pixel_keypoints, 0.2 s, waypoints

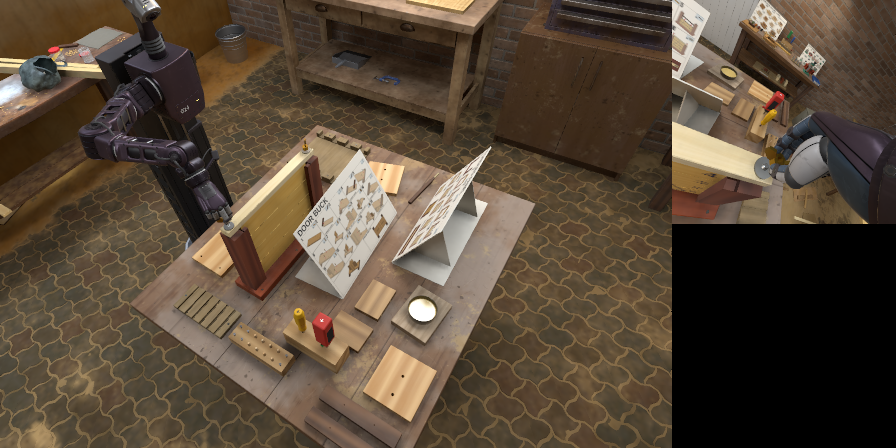R -306 -19 1175, 10 64 76, 63 55 -55, 10, tips 13 25 104, 20 47 105, 6 49 105, -8 33 50, -17 31 48. Base. Camera 1232, -8 -64 -77

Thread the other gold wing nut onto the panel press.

R376446507388488504392494509t501509497i498494498m499495497r500500500l501500500 B500500500
